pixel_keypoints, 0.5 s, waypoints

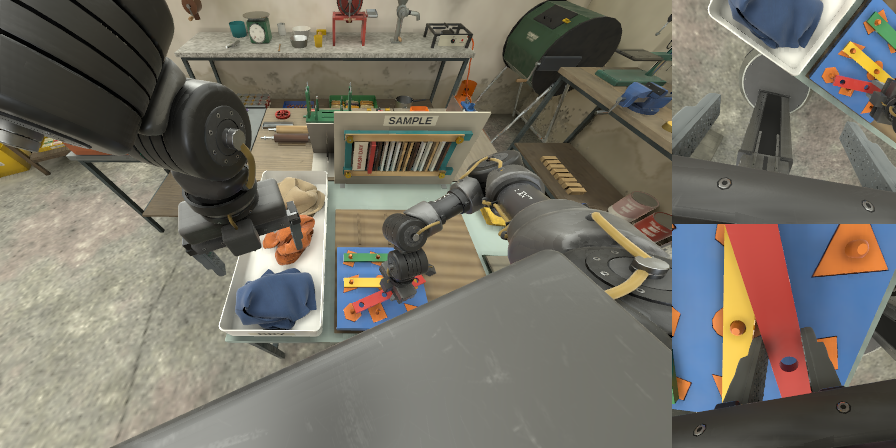R 170 212 703, 0 58 81, 39 75 -54, 31. L -118 46 348, 0 59 81, 93 -31 22, 110. Camera 789, 0 -59 -81

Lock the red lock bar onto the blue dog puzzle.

R557604465548613467549634470 L394466501463522500380564501
